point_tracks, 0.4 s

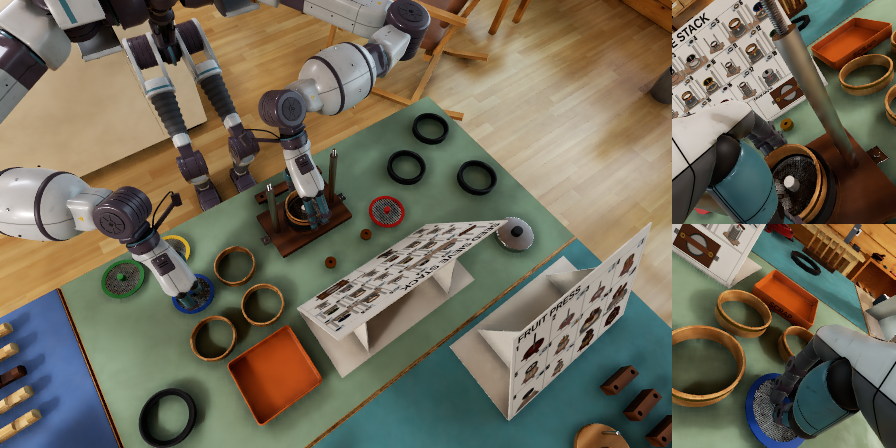R -347 154 924, -5 46 89, 57 74 -35, 2, tips 21 48 153, 34 66 154, 8 75 154. L -81 -53 992, -5 46 89, -57 -74 35, 98, tips 22 -2 153, 34 -121 156, 9 -118 154. Base. Camera 937, 5 -46 -89
0: (174.0, 269.8, 0.817)
1: (187.9, 283.7, 0.928)
2: (191.9, 291.0, 0.920)
3: (0.021, 0.048, 0.153)
4: (0.034, 0.066, 0.154)
5: (0.008, 0.075, 0.154)
10: (302.7, 175.8, 0.886)
11: (291.4, 186.0, 1.013)
12: (316.3, 219.1, 0.972)
13: (0.022, -0.002, 0.153)
14: (0.034, -0.121, 0.156)
15: (0.009, -0.118, 0.154)
base: (0.000, 0.000, 0.000)

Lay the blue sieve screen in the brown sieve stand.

0: (174.2, 270.4, 0.819)
1: (188.1, 284.5, 0.929)
2: (191.8, 291.2, 0.922)
3: (0.023, 0.062, 0.148)
4: (0.032, 0.060, 0.152)
5: (0.008, 0.068, 0.151)
10: (302.6, 174.8, 0.883)
11: (290.2, 183.7, 1.012)
12: (317.6, 220.1, 0.967)
13: (0.022, 0.005, 0.153)
14: (0.034, -0.126, 0.155)
15: (0.009, -0.121, 0.154)
